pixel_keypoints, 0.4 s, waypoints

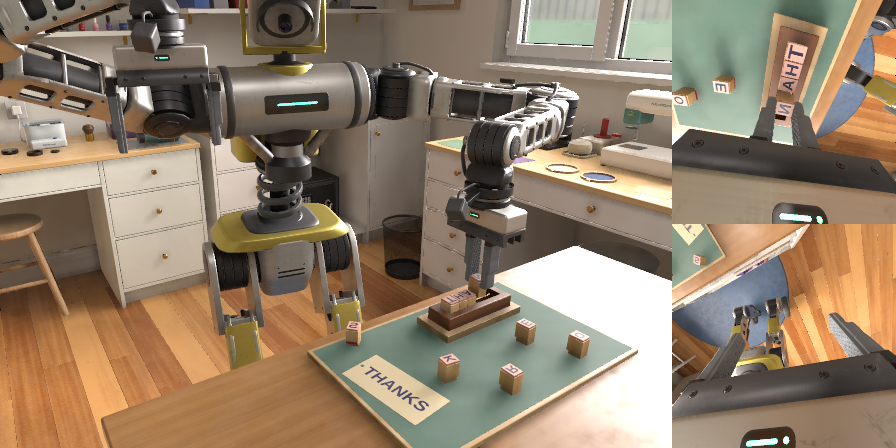R -223 -114 719, 1 93 36, -93 14 -33, 110. L 223 82 829, 1 93 36, -54 -30 79, 21. Base. Camera 1314, -1 -93 -36

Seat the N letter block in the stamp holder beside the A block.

L647477501635582491644589511 B500500500
